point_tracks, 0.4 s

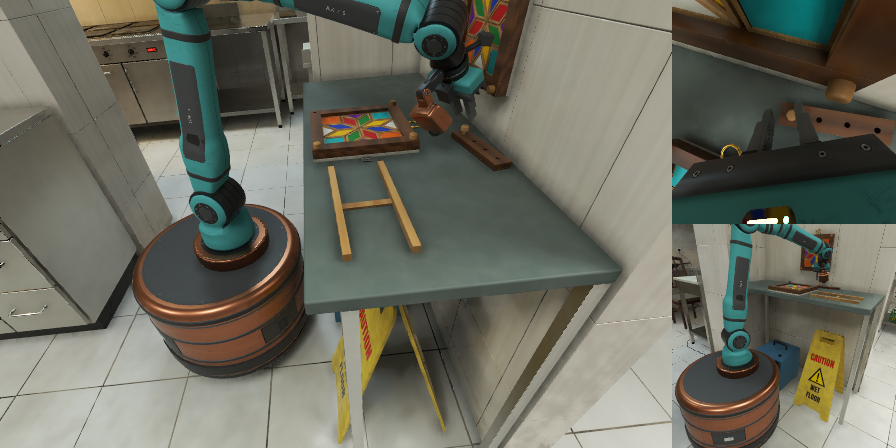R 304 -266 779, 49 43 75, 57 49 -66, 28. Camera 1232, -6 -77 -63
0: (452.2, 71.1, 0.688)
1: (455.3, 108.0, 0.795)
2: (472.3, 113.5, 0.763)

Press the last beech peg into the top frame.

0: (455.4, 73.4, 0.684)
1: (458.2, 110.1, 0.791)
2: (475.4, 115.5, 0.759)
